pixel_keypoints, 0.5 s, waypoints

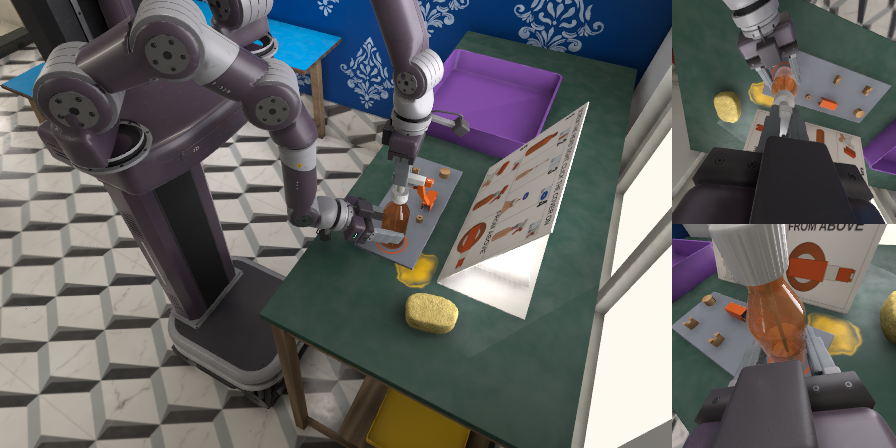R 130 7 988, 89 18 41, 14 75 -64, 55. L 133 -96 867, 0 65 76, 36 -71 61, 15. Base. Camera 814, 0 -65 -76

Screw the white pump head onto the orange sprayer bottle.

R510488500553488495559518505 L571354500569413508559441491 B500499500
